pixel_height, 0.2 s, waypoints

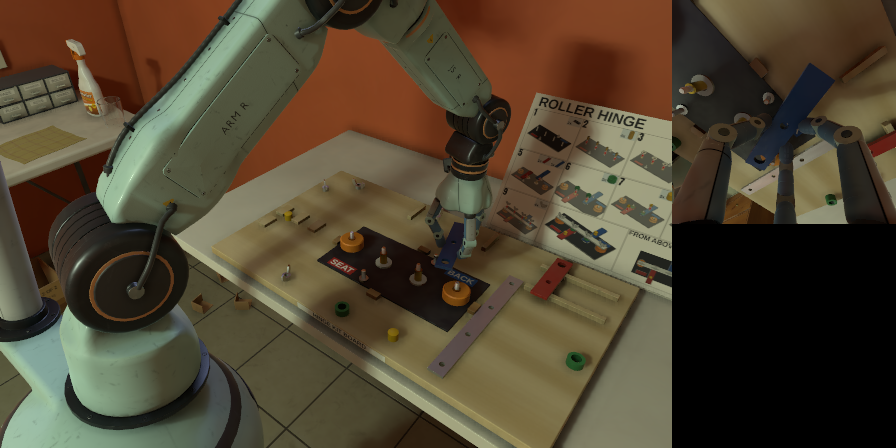R 200 560 730, -3 100 1, 92 4 -39, 34, tips 0 -24 149, 19 17 147, -21 16 147. Base. Camera 650, -2 57 82, 100 4 0

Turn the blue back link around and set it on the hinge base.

R444241087501526500485t500516493i498490498m503489497 B500500500
